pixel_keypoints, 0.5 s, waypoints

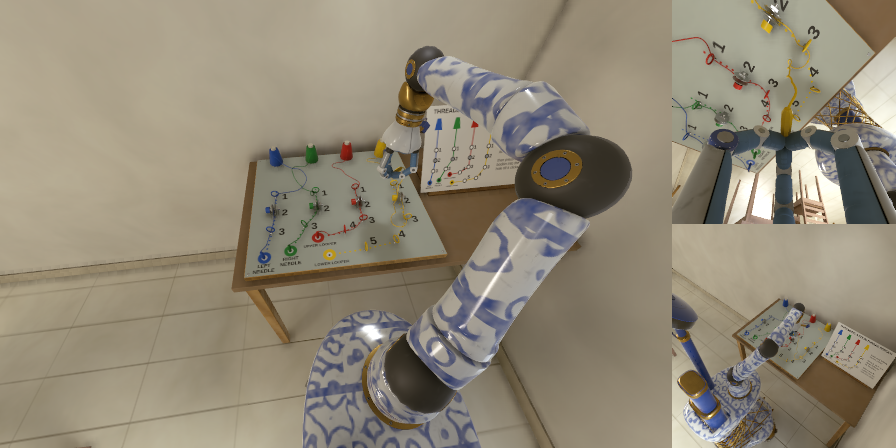R 145 -129 652, -11 68 73, 21 73 -65, 0, tips 0 -7 133, 7 6 133, -7 4 133. Base. Head -6 51. Camera 1426, 0 -62 -78

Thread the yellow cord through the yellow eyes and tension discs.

R569366499553424503557433494t500502498i497499498m504498497 B500500500 E501500
